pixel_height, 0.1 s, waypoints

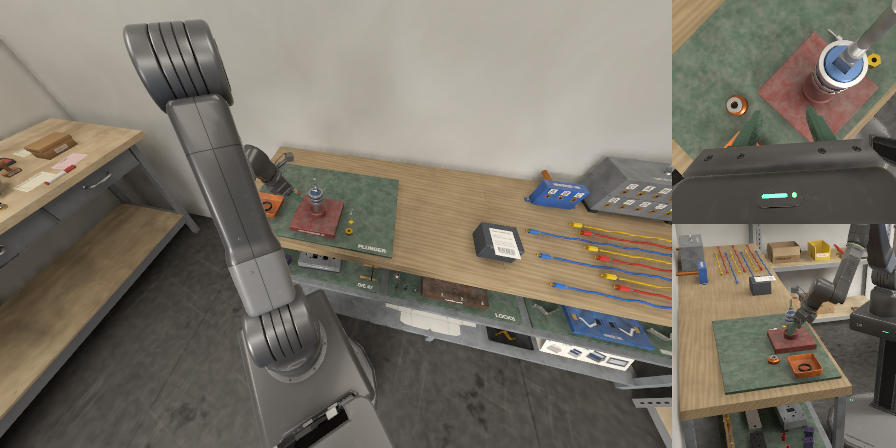R -157 590 632, 41 87 28, 56 0 -83, 62. Base. Camera 708, 0 77 63, 100 0 0

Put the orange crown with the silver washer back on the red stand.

R292186093500499500500 B500500500
